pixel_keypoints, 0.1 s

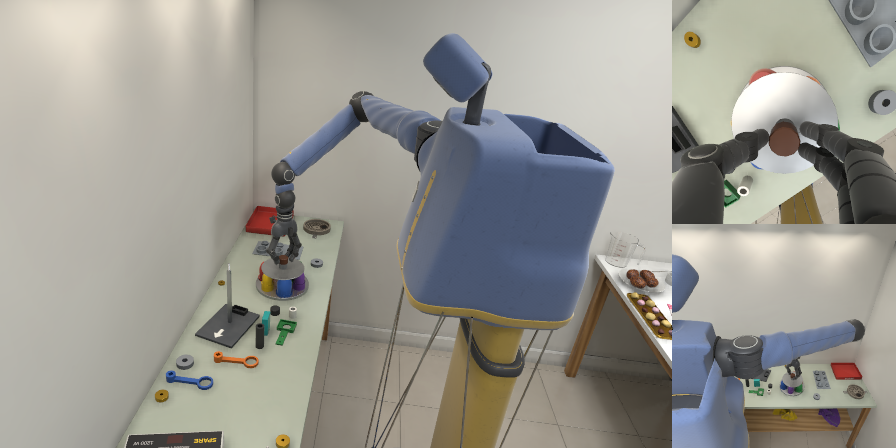R -214 136 2034, -8 89 45, 75 -25 61, 38, tips 0 -31 177, 15 30 178, -15 30 178. Base. Camera 1979, 8 -89 -46

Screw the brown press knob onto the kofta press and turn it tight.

R448510500442551502450546498t500511497i500492498m500492498
